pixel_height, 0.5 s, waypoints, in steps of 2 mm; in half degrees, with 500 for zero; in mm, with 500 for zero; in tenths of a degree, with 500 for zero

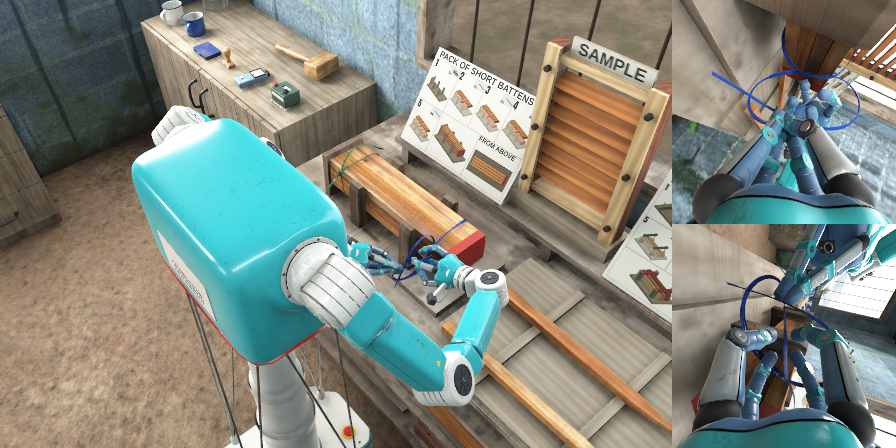R 144 1145 990, -66 30 69, 27 -77 58, 26, tips 0 -20 123, 20 0 123, 0 19 123, -20 0 123. L 80 1156 978, 94 34 -7, 20 -38 90, 0, tips 0 3 124, 7 0 128, 0 -5 127, -7 0 128. Base. Camera 2093, -4 71 70, 100 6 0

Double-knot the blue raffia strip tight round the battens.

R420260474500500500488t500507500i494500500m500493500r505500500 L395267469t500483489i468500481m500529482r530500482
